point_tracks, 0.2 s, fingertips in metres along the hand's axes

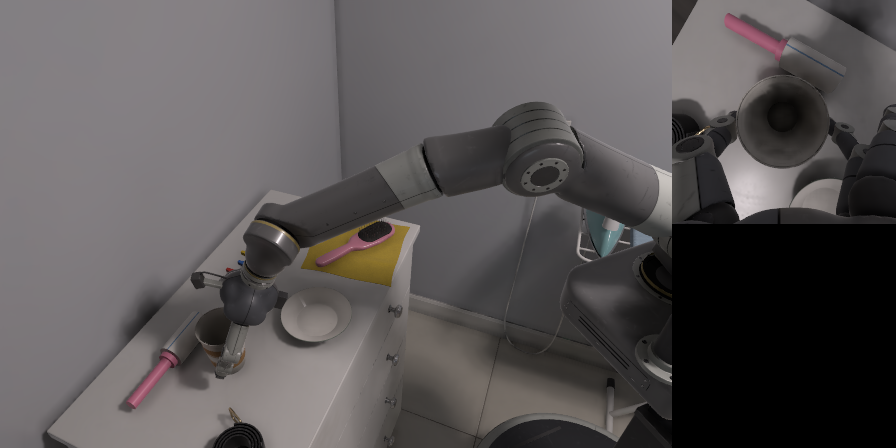R -204 216 945, -40 72 57, -3 -63 77, 104, tips 0 -67 176, 30 125 157, 0 60 178, -30 124 157. Camera 829, -4 -77 -63
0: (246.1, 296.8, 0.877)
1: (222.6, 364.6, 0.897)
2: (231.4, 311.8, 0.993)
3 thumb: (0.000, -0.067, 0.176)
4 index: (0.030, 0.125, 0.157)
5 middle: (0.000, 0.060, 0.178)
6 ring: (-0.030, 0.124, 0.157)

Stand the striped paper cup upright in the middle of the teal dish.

0: (244.9, 299.7, 0.881)
1: (221.7, 365.2, 0.905)
2: (230.0, 315.8, 0.994)
3 thumb: (0.000, -0.067, 0.177)
4 index: (0.030, 0.124, 0.158)
5 middle: (0.000, 0.053, 0.178)
6 ring: (-0.030, 0.123, 0.157)
